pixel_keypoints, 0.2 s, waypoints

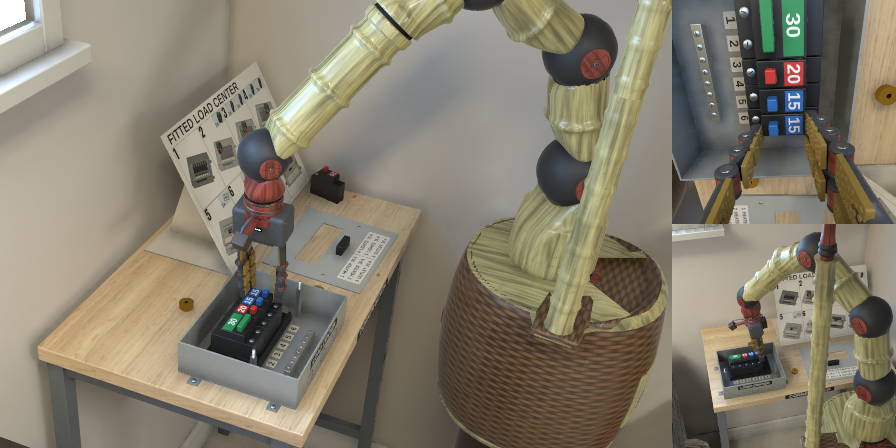R -127 109 1470, -6 77 63, -94 -25 22, 43. Camera 975, 10 -84 -53

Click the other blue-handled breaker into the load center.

R427527507442610508413598506
